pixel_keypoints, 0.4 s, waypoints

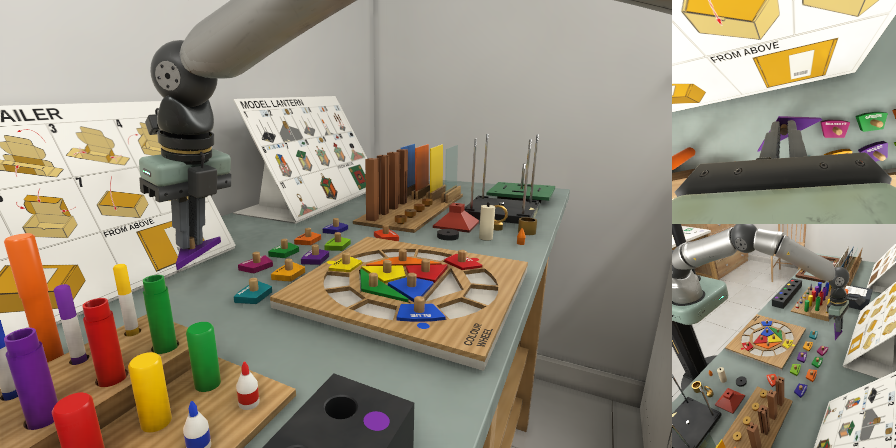R -212 19 600, -12 91 40, 63 -25 74, 11. Base. Camera 1040, -3 -96 -29

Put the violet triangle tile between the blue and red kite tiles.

R418388490408518468411512463 B500500500
